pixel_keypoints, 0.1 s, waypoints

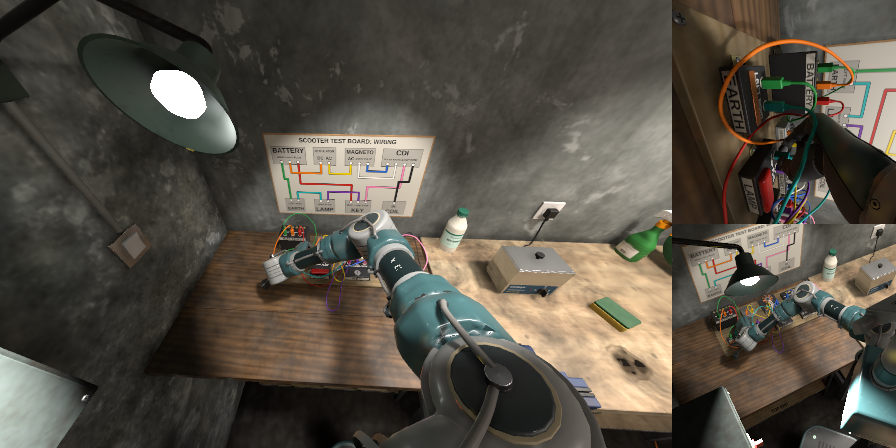R -79 138 854, 68 35 65, -30 -68 67, 0, tips 10 41 123, 15 60 126, 7 45 63, -10 43 56, -22 42 51. Base. Camera 719, 0 -75 -66

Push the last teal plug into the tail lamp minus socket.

R455544505481560504480553504t509531483i507463481m500500500r500500500l501499501 B500500500
